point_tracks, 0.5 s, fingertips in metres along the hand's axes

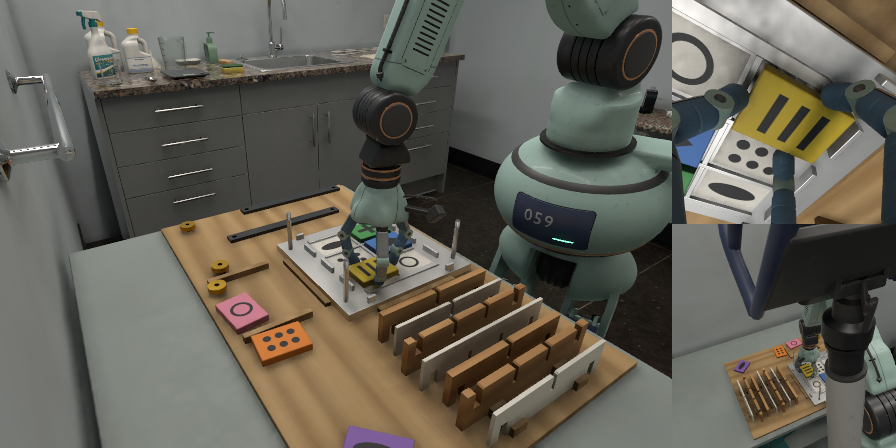R 67 68 735, -1 89 46, -84 25 -48, 57, tips 0 -35 146, 32 19 147, -33 19 146. Base. Camera 446, -1 -89 -46
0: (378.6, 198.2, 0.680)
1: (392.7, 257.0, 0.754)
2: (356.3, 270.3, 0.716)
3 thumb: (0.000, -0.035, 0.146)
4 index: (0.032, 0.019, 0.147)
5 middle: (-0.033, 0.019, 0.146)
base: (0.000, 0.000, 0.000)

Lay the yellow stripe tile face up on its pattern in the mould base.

0: (378.6, 199.6, 0.681)
1: (389.6, 259.3, 0.751)
2: (359.7, 270.2, 0.721)
3 thumb: (0.000, -0.036, 0.146)
4 index: (0.031, 0.019, 0.146)
5 middle: (-0.033, 0.018, 0.147)
